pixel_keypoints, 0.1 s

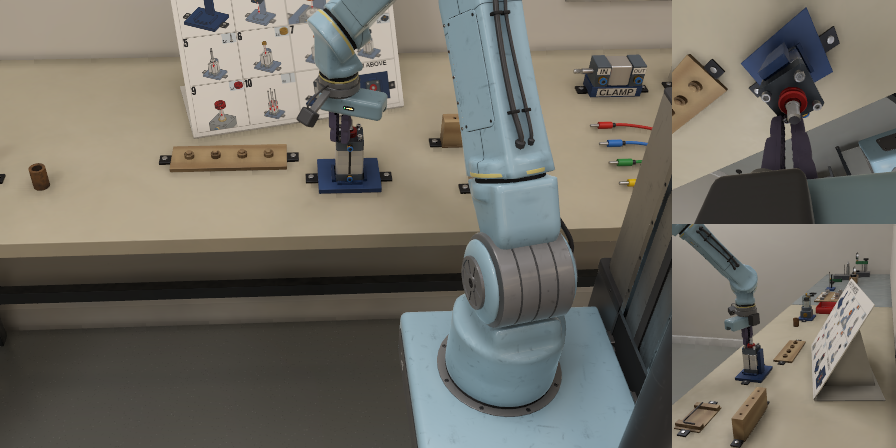R 3 -151 1381, -1 75 66, 95 22 -24, 7. Camera 901, 1 -75 -66

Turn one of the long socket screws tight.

R501270502496359503504367500
